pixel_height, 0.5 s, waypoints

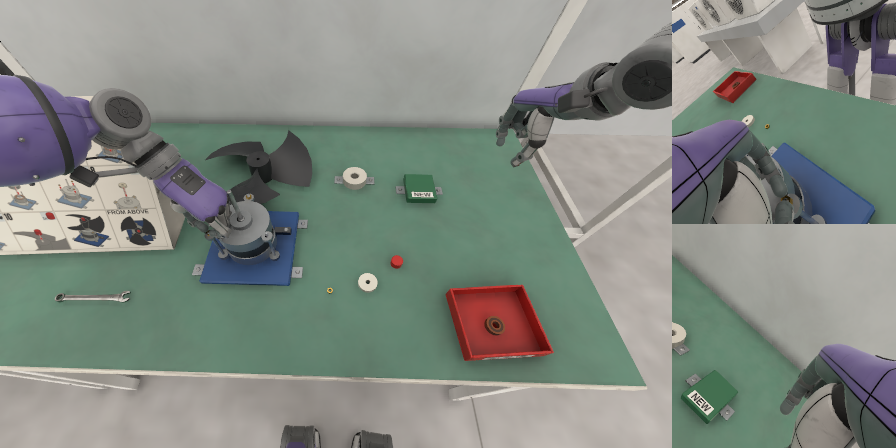R 304 333 393, 0 100 0, -15 0 99, 22, tips 15 21 124, 15 73 126, 7 43 74, -10 40 66. L -229 443 288, -6 100 -2, -92 -5 39, 0, tips 17 -35 107, 19 -55 108, 7 -44 65, -10 -42 58. Base. Head 4 55. Camera 535, 0 82 57, 100 0 0

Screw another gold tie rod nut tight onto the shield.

R509148203t500500500i500499500m500501499r500500500 L212235090500610501501t501496499i501504498m500500502r500500501 B500500500
